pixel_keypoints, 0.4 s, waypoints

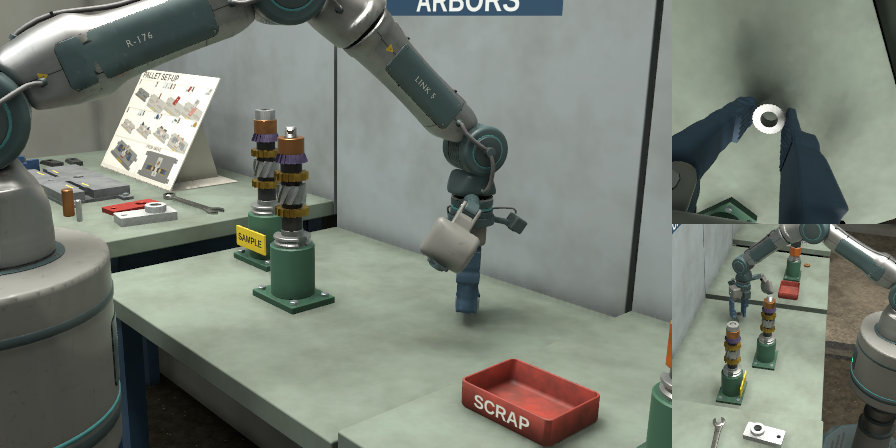R 206 126 1235, 0 97 26, -20 25 -95, 35. Base. Camera 473, 0 -97 -26

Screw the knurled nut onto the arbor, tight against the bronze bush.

R582362489581474477581479503 B500500500
